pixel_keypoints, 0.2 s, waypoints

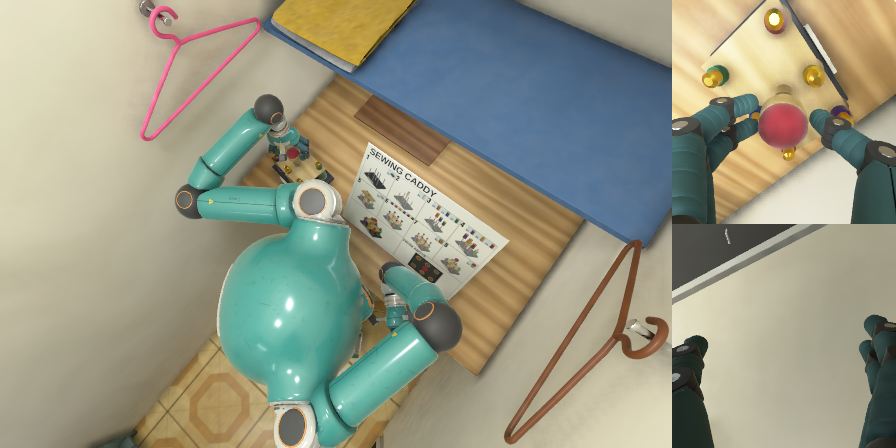R 171 363 882, 6 96 -29, 47 23 85, 126, tips 0 -75 146, 12 74 147, -12 74 147. L -134 -216 1066, 13 28 95, -99 5 12, 43, tips 0 31 146, 12 -29 147, -12 -29 147. Base. Camera 1073, -13 -29 -95

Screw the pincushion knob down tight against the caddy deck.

R560637500 L445365500449399497465392502t500500500i500501500m500500500 B500500500
